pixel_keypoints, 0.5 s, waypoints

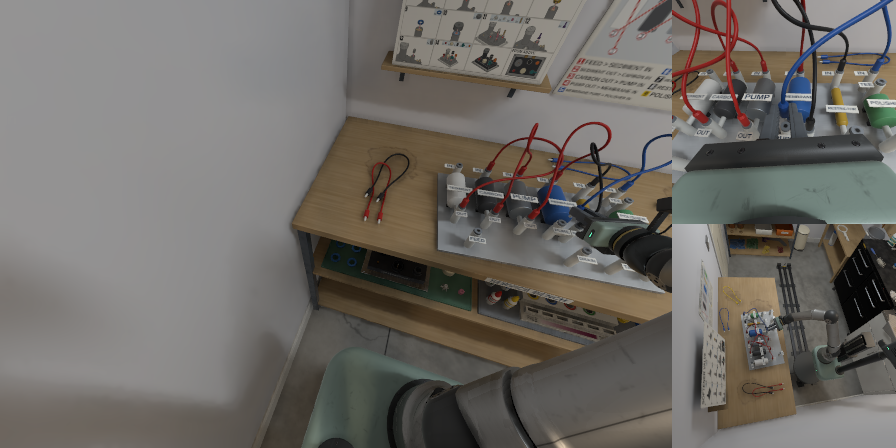R 586 -28 629, 7 -48 88, 100 6 -4, 14. Base. Camera 1422, 0 -59 -80

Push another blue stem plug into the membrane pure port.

R782526515735486512743486512 B500500500
